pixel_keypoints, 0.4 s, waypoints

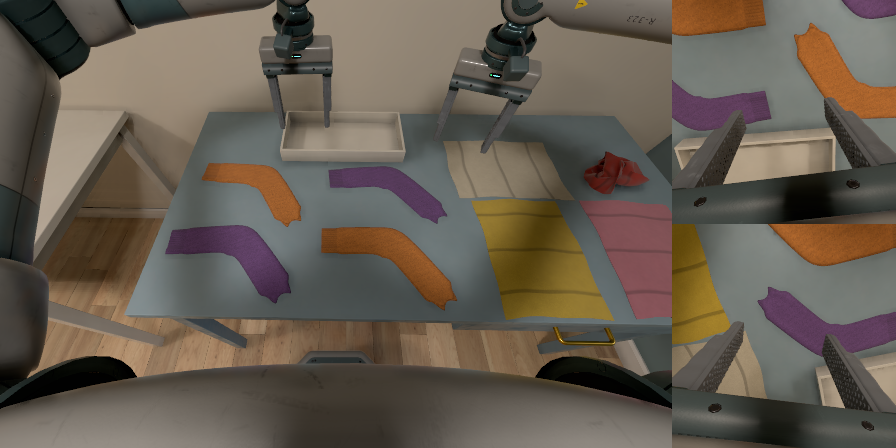R 271 -182 586, 0 53 85, -93 -32 20, 90. L -72 -236 622, 0 54 84, -100 4 -3, 90. Base. Head 0 58. Camera 1510, 0 -53 -85

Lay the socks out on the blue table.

R638346645634420618599395625 L488309650473374628507371629 B500500500 E501500
